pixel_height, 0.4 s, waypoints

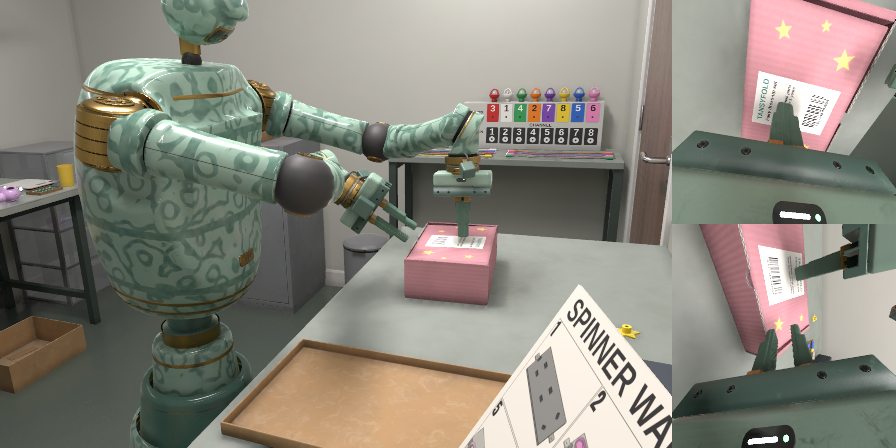R 127 332 1075, 81 56 -18, 55 -83 -11, 20. L 246 348 1111, 1 100 -9, -95 4 32, 0. Base. Camera 451, -1 28 96, 100 4 0

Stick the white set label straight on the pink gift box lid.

R412229137503488517510 L455234093500500500501 B500500500
